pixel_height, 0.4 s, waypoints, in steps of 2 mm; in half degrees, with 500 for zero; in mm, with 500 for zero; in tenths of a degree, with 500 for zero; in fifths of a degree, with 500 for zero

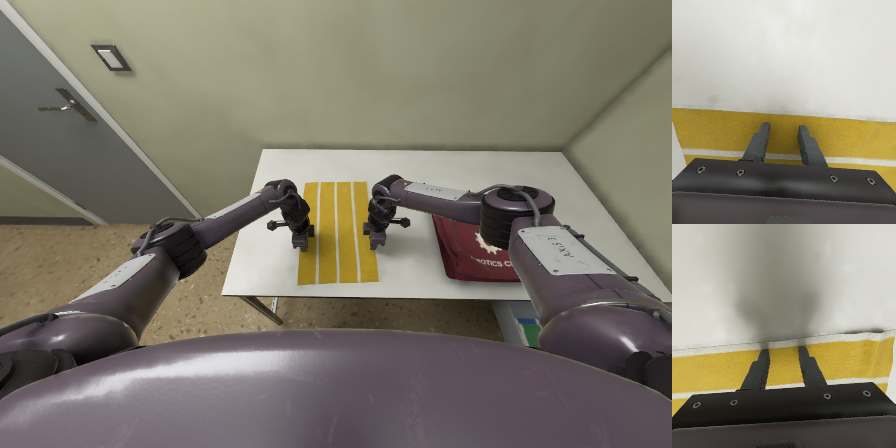R 137 747 394, 0 100 0, 1 0 -100, 37. L -118 747 385, 0 100 0, -1 0 100, 37. Base. Head 0 57. Camera 1566, 0 84 54, 100 0 0

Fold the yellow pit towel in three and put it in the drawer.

R371242407500500500500 L304244407 B500500500
